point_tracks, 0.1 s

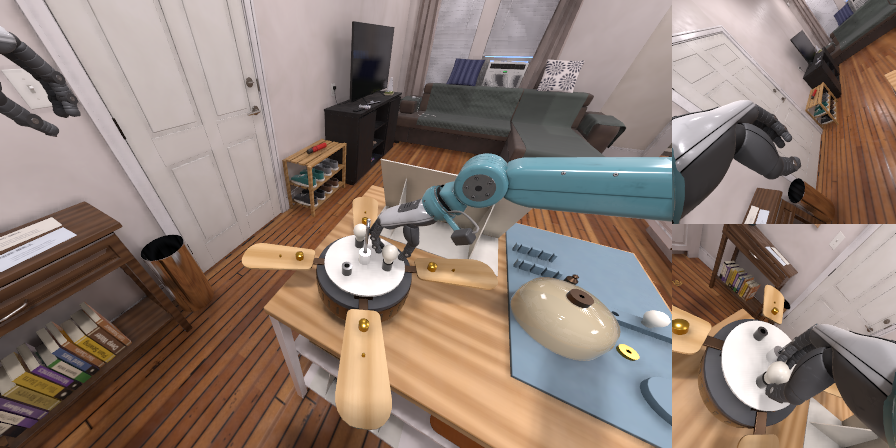R 120 59 492, -1 78 63, -87 -32 38, 35, tips 15 22 124, 21 72 125, 4 72 125. L -388 -149 309, -1 51 86, 5 86 -51, 26, tips 15 -26 124, 21 -68 125, 5 -68 125. Base. Head 0 39. Camera 545, 0 -78 -63
0: (400.5, 204.8, 0.417)
1: (402.0, 254.6, 0.482)
2: (378.1, 245.5, 0.503)
3: (0.015, 0.022, 0.124)
4: (0.021, 0.072, 0.125)
5: (0.004, 0.072, 0.125)
10: (-84.8, -5.4, 0.206)
11: (43.5, 125.9, 0.297)
12: (63.5, 105.4, 0.321)
13: (0.015, -0.026, 0.124)
14: (0.021, -0.068, 0.125)
15: (0.005, -0.068, 0.125)
base: (0.000, 0.000, 0.000)
head: (0.000, 0.681)

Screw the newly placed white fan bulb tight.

0: (400.4, 204.8, 0.416)
1: (399.9, 253.9, 0.483)
2: (380.0, 246.2, 0.501)
3: (0.015, 0.026, 0.124)
4: (0.021, 0.068, 0.125)
5: (0.004, 0.067, 0.125)
10: (-85.1, -5.6, 0.206)
11: (43.4, 125.8, 0.297)
12: (63.3, 105.4, 0.321)
15: (0.005, -0.067, 0.125)
head: (-0.001, 0.682)
